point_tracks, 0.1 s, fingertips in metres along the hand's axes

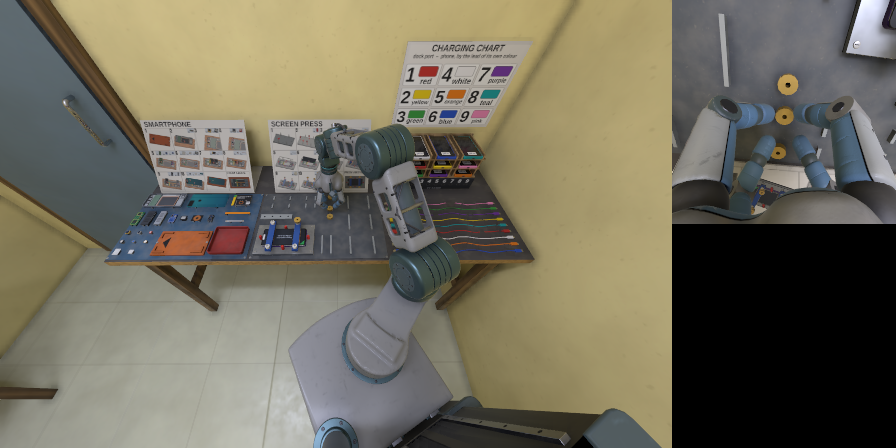R -25 -91 915, 0 62 78, -79 -48 38, 36, tips 0 -28 157, 28 0 158, 0 28 157, -28 0 158. Base. Head -27 52. Camera 717, 0 -62 -79
0: (328.3, 177.8, 0.821)
1: (334.3, 203.8, 0.905)
2: (323.6, 197.6, 0.926)
3 thumb: (0.000, -0.028, 0.157)
4 index: (0.028, 0.000, 0.158)
5 middle: (0.000, 0.028, 0.157)
6 ring: (-0.028, 0.000, 0.158)
base: (0.000, 0.000, 0.000)
head: (-0.463, 0.907)

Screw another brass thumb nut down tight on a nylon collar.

0: (328.0, 179.5, 0.828)
1: (334.1, 205.1, 0.911)
2: (323.4, 199.0, 0.933)
3 thumb: (0.000, -0.029, 0.157)
4 index: (0.029, 0.000, 0.158)
6 ring: (-0.029, 0.000, 0.158)
